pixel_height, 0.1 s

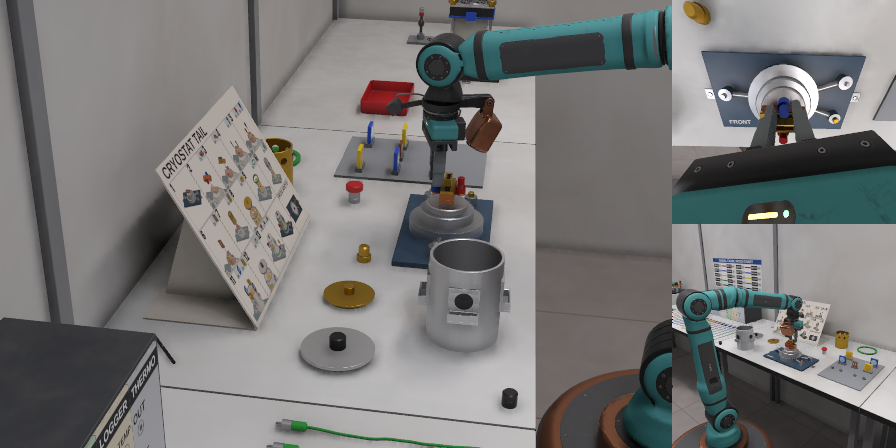R 192 716 1684, -1 100 0, -8 0 100, 22. Camera 827, 0 44 90, 100 -1 0

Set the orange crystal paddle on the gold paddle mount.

R436176111500500500500
